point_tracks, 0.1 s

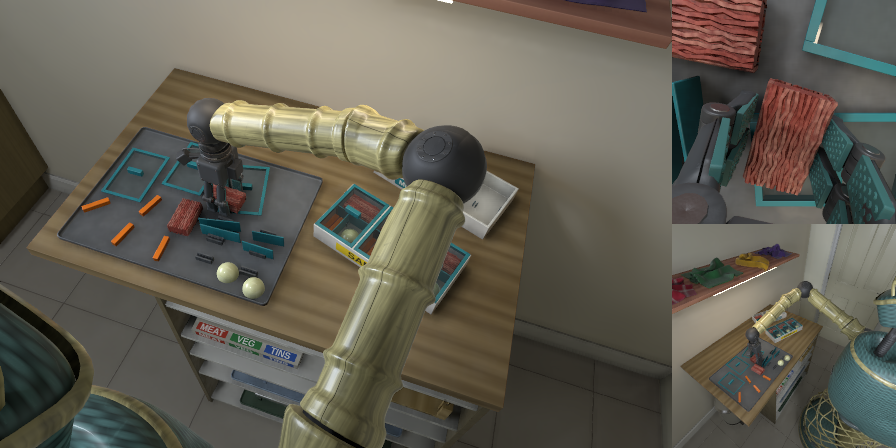R -252 -62 1159, -5 58 81, 35 -75 56, 55. Base. Camera 954, 5 -58 -82
0: (217.2, 159.7, 1.061)
1: (216.3, 207.7, 1.138)
2: (231.8, 184.0, 1.180)
base: (0.000, 0.000, 0.000)

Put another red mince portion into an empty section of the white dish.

0: (217.3, 159.4, 1.061)
1: (217.4, 205.9, 1.140)
2: (230.9, 185.1, 1.177)
